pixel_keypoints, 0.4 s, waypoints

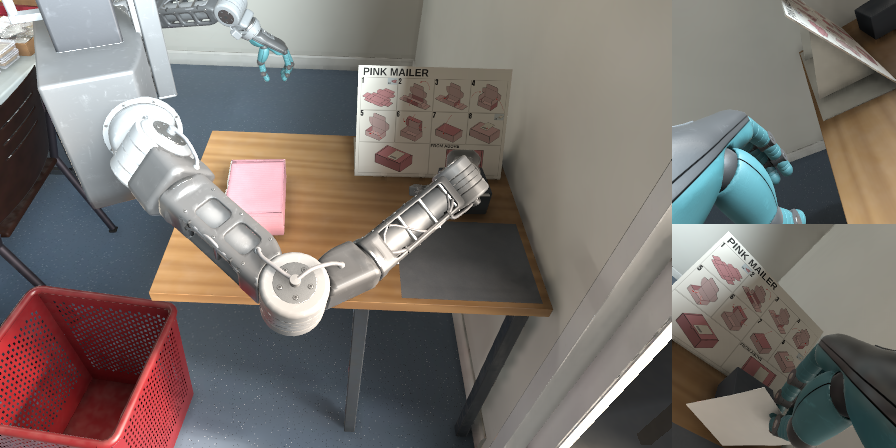R 265 -83 1041, 24 42 87, 17 -90 39, 0, tips 16 39 124, 22 50 125, 4 50 124, -13 47 122. L -177 -432 1399, -3 72 69, -97 14 -19, 35, tips 15 -22 124, 22 -72 125, 4 -72 125, -13 -72 122. Base. Camera 861, 2 -72 -70

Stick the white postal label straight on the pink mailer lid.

R617397501617449501618437501t500511496i499491496m501496498 L436219500430280501445279500t500500500r500500500 B427538419
